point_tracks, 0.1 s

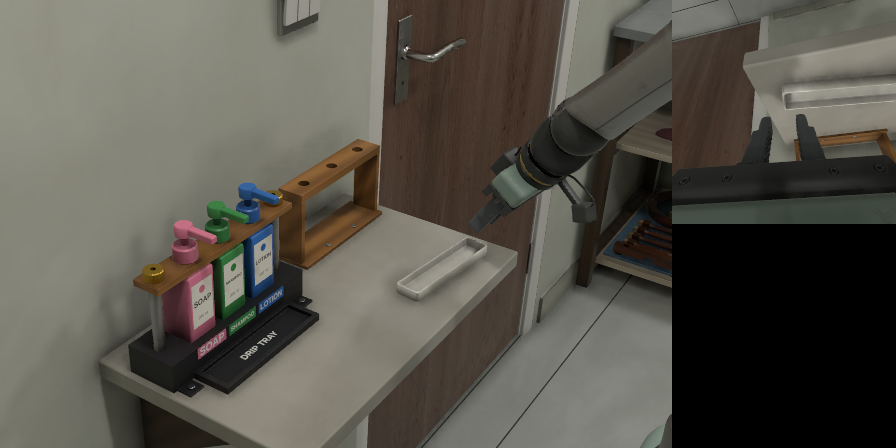R 215 -8 1396, -43 53 73, -66 37 -66, 27. Camera 742, 2 -87 -50
0: (533.5, 170.3, 1.308)
1: (493.7, 211.8, 1.411)
2: (475.5, 223.6, 1.381)

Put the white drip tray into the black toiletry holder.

0: (529.9, 179.2, 1.319)
1: (490.8, 220.5, 1.421)
2: (472.8, 232.5, 1.391)
